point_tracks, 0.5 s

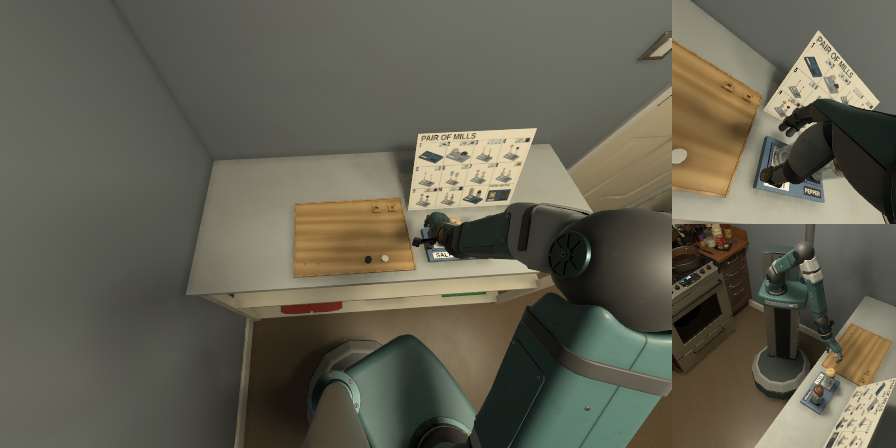R 294 37 801, 0 47 88, 23 -86 46, 64, tips 15 7 124, 24 86 126, 7 87 125. Base. Head 62 62. Camera 885, 0 -47 -88
0: (441.5, 215.8, 0.695)
1: (426.6, 246.5, 0.781)
2: (428.3, 223.1, 0.820)
3: (0.015, 0.007, 0.124)
4: (0.024, 0.086, 0.126)
5: (0.007, 0.087, 0.125)
base: (0.000, 0.000, 0.000)
head: (1.083, 1.081)

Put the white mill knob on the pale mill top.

0: (403.6, 234.4, 0.750)
1: (395.5, 261.4, 0.836)
2: (394.3, 238.3, 0.876)
3: (0.015, 0.006, 0.124)
